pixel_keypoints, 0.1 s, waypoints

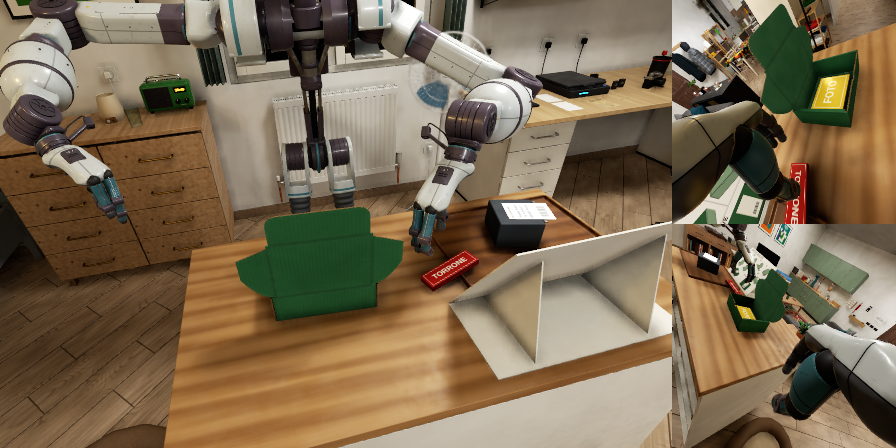R -506 -24 851, 20 85 49, 76 18 -62, 24, tips 21 27 153, 22 89 154, 8 55 93. L 214 23 830, 11 81 58, 60 -52 61, 72, tips 21 -12 154, 29 -104 155, 6 -104 155. Base. Camera 640, -5 -82 -57

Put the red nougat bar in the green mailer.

R252411500276481497282485502t500500500i500500500m500500500 L596445499601500495589530502t501486499i500508500m500502500 B499499500
